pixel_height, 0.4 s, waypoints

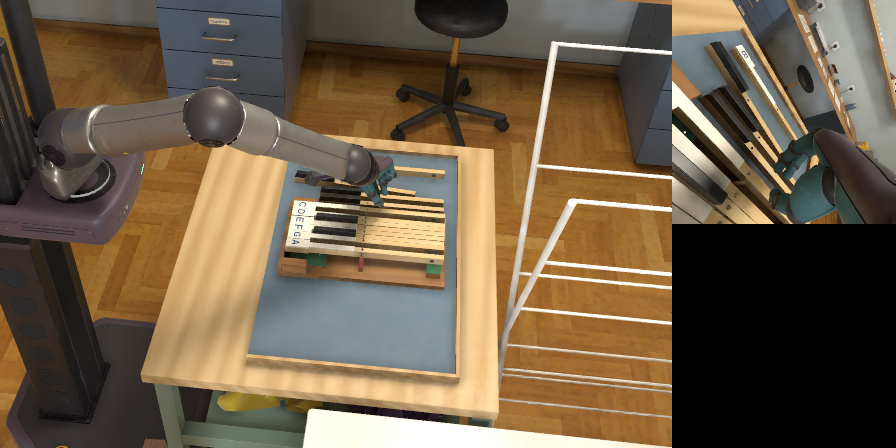R 125 1364 1408, 38 93 -1, 6 -1 100, 18, tips 15 30 124, 23 62 125, 6 63 125, -10 42 57, -22 42 52. Base. Camera 1456, 1 72 70, 100 -2 0

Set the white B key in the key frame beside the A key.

R381151088499503506499t500501500i500501500m500501500r500498508l501497507 B500500500
